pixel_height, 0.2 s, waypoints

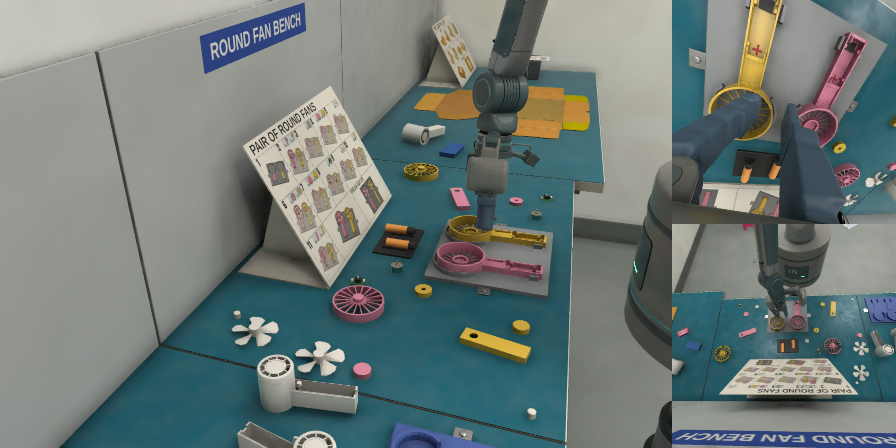R 273 529 1004, -6 99 -15, -31 -16 -94, 30. Base. Camera 594, -1 46 89, 100 3 0

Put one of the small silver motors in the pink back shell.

R458225070497497501498 B500500500
